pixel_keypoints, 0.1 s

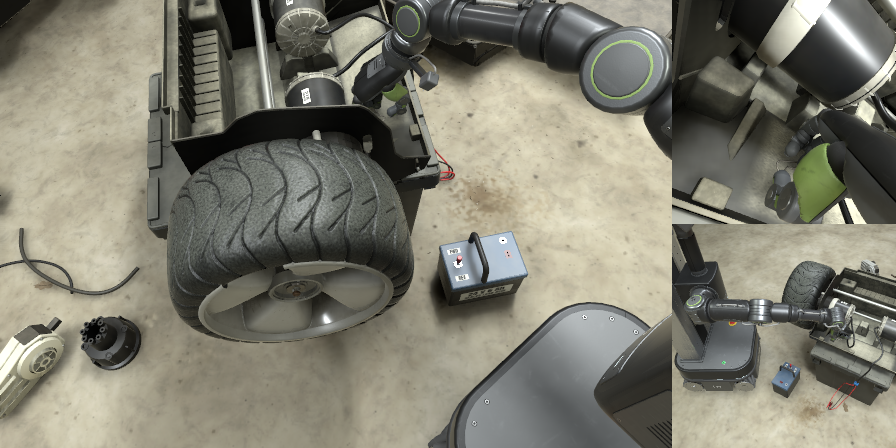R 84 -192 941, 33 47 82, -94 10 33, 11, tips 19 32 97, 21 68 97, 6 50 70, -12 46 63, -26 43 58. Camera 1119, -10 -47 -88

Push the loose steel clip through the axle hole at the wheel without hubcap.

R527269503555338503538342503t500500500i500500500m500500500r500500501l500500500
